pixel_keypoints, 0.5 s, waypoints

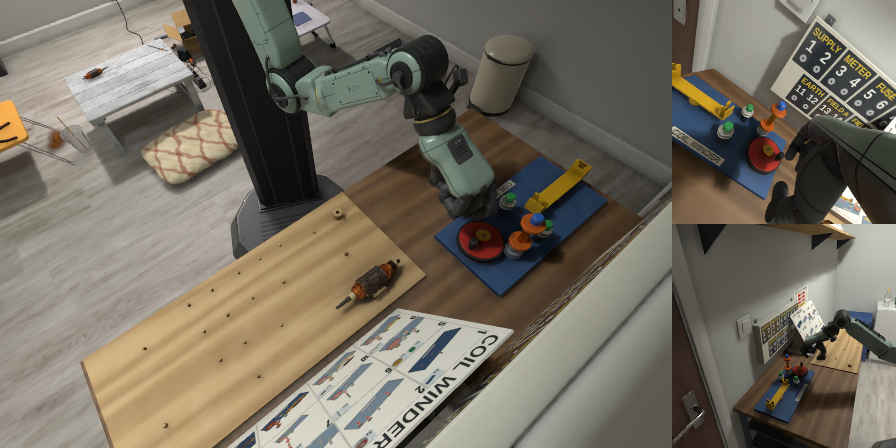R 223 -38 680, 6 54 84, 59 66 -47, 23, tips 22 28 128, 22 88 134, 8 53 89, -13 48 79. Base. Camera 673, -5 -54 -84

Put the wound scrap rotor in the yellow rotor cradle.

R544506435532545448550574443t500498500i500501496m500500501r500499500 B500500500
